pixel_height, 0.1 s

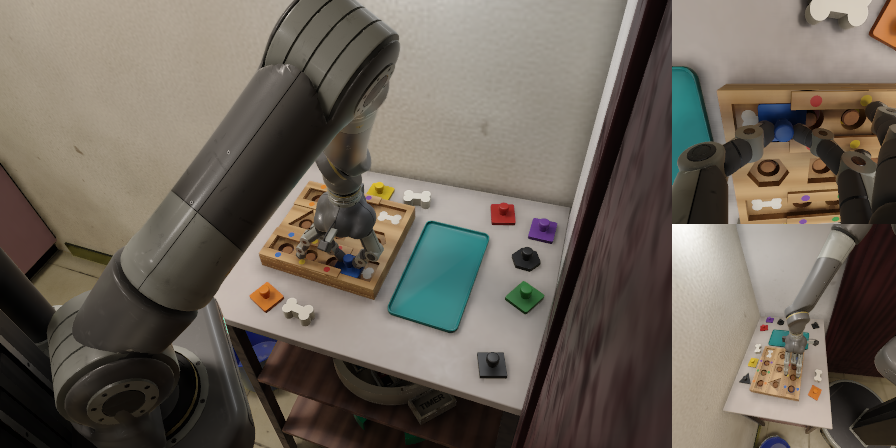R -79 850 711, -7 100 4, -88 -8 46, 16, tips 0 -21 175, 30 94 176, 0 18 177, -30 94 176. Base. Camera 914, -9 72 68, 99 12 0

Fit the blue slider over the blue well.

R333251062500500500485t500513495i500500500m500480492r500500500 B500500500
